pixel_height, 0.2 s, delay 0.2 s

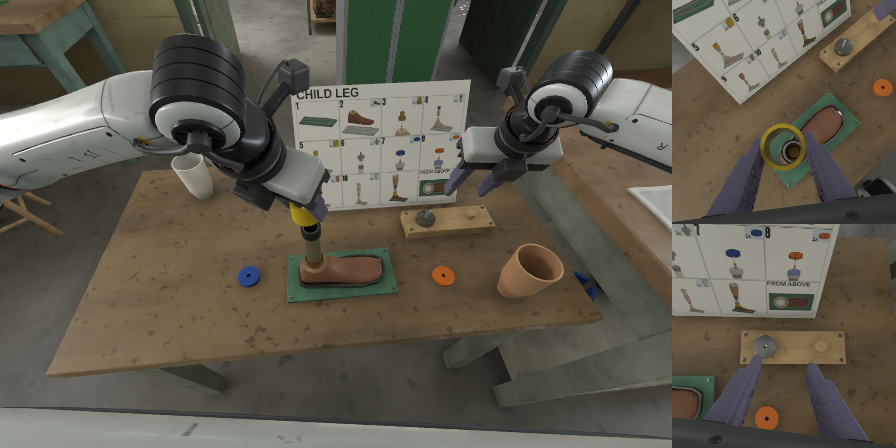R 259 399 393, 1 94 34, 100 0 -4, 55. L -50 341 297, 19 91 38, 89 1 -46, 47. Base. Head 2 53. Camera 577, 0 79 61, 100 0 0

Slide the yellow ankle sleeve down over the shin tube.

R465188178 L308211231499501500490 B500500500 E500500
